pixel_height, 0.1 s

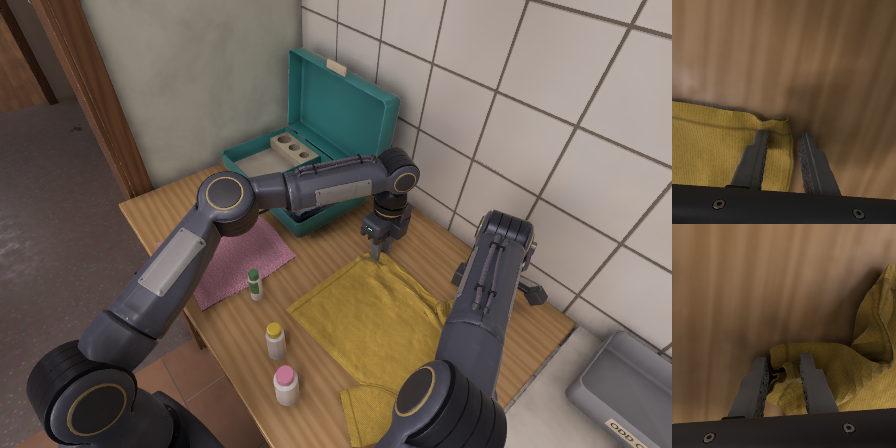R 277 654 412, -1 100 -1, -59 -2 -81, 28. L 123 656 573, -2 100 -3, 72 4 69, 28. Base. Camera 670, 2 71 71, 100 -3 0

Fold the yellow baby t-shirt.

R463313012500500500500 L380250012 B500500500
